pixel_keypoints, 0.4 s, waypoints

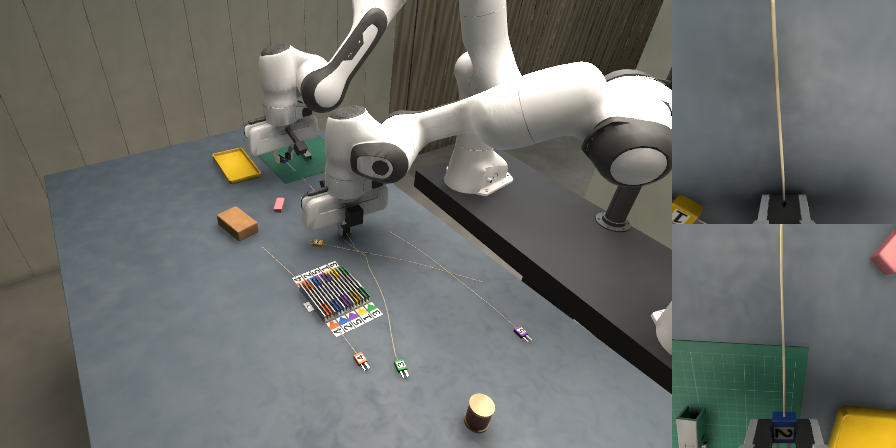R -140 -181 1207, 0 80 61, -82 34 -45, 15. L 20 11 1024, -1 80 61, 89 -27 36, 0. Camera 642, 0 -80 -60

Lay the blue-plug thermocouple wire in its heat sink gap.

R444335480450398479444401484 L511422453515490458504495455
